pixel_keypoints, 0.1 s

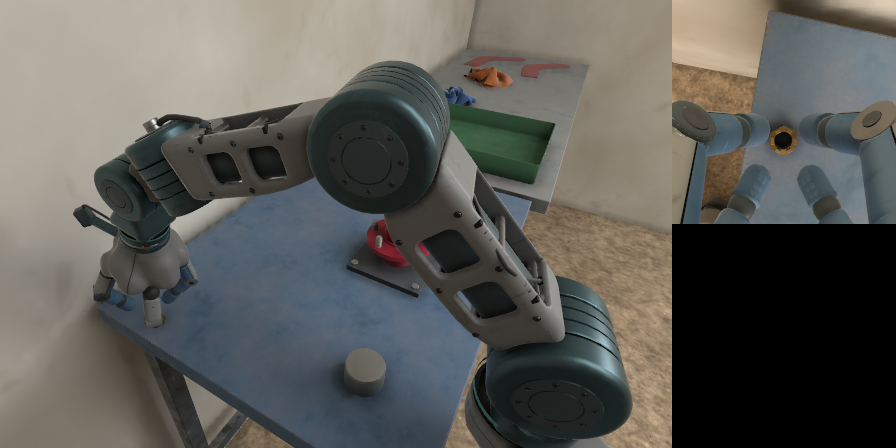R -297 119 631, -30 64 70, 87 -11 47, 36, tips 0 -27 157, 27 0 158, 0 28 157, -28 0 158. Base. Camera 534, 2 -81 -59

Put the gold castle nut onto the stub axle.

R303540525294622515334609513t500500500i500500500m500499500r500500500
